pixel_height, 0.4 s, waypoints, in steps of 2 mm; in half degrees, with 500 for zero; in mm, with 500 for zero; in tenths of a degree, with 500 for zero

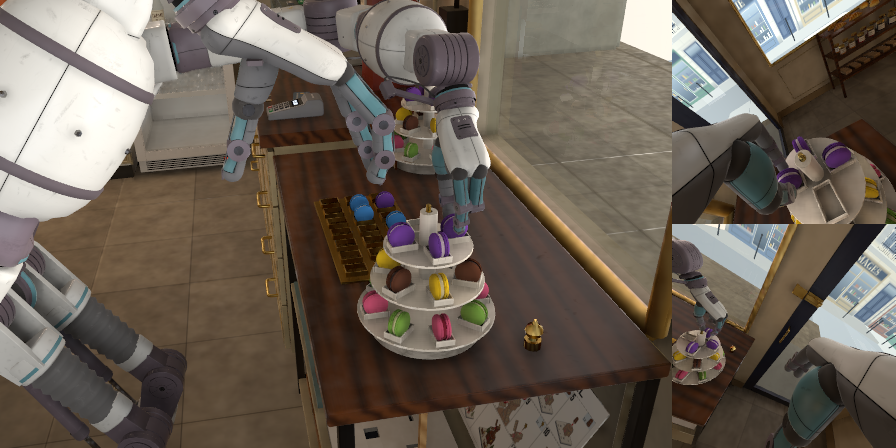R -42 261 618, -1 100 0, 100 1 3, 119, tips 21 -14 152, 30 130 154, 6 130 155. L 173 497 936, 0 100 0, -26 0 97, 9, tips 23 -36 153, 24 -76 155, 9 -55 80. Base. Camera 1563, -2 47 88, 100 4 0

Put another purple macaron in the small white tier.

R303162651500501499500t500500500i500500500m500500500 L455218531500500500491t501494499i501506499m500500500 B500500500
